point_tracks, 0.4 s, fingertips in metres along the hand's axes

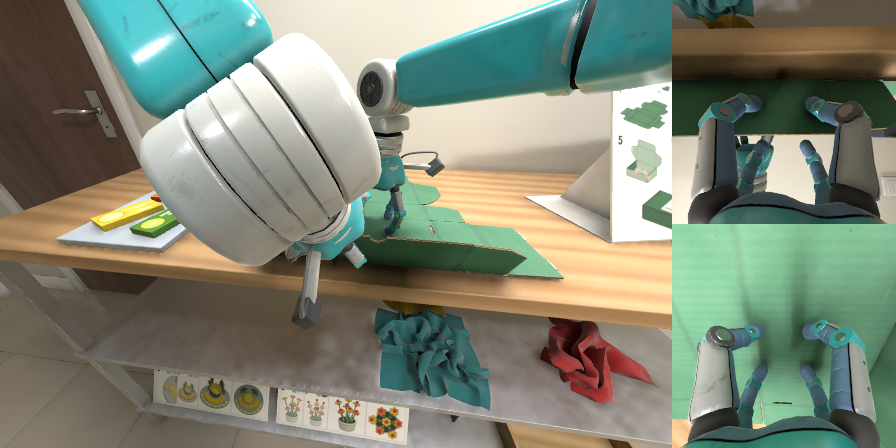R 74 -8 427, 0 85 53, -80 32 -51, 59, tips 0 -36 123, 35 0 123, 0 36 123, -37 0 123. L -6 5 308, 10 15 98, -77 64 -2, 62, tips 0 39 124, 40 0 124, 0 -36 123, -36 0 123. Base. Head 12 32. Camera 235, 0 -85 -53
0: (380.5, 155.4, 0.364)
1: (387.6, 212.8, 0.448)
2: (358.1, 225.6, 0.407)
3 thumb: (0.000, -0.036, 0.123)
4 index: (0.035, 0.000, 0.123)
5 middle: (0.000, 0.036, 0.123)
6 ring: (-0.037, 0.000, 0.123)
10: (314.8, 208.0, 0.190)
11: (307.8, 246.1, 0.307)
12: (354.0, 207.9, 0.309)
13 thumb: (0.000, 0.039, 0.124)
14 index: (0.040, 0.000, 0.124)
15 middle: (0.000, -0.036, 0.123)
16 ring: (-0.036, 0.000, 0.123)
base: (0.000, 0.000, 0.000)
head: (0.208, 0.554)

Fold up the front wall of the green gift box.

0: (380.1, 161.2, 0.367)
1: (387.2, 216.7, 0.452)
2: (357.2, 230.1, 0.411)
4 index: (0.040, 0.000, 0.125)
5 middle: (0.000, 0.038, 0.124)
6 ring: (-0.036, 0.000, 0.124)
10: (324.2, 183.5, 0.221)
11: (316.4, 224.9, 0.338)
12: (354.8, 192.8, 0.340)
13 thumb: (0.000, 0.036, 0.124)
14 index: (0.036, 0.000, 0.123)
15 middle: (0.000, -0.037, 0.123)
16 ring: (-0.037, 0.000, 0.123)
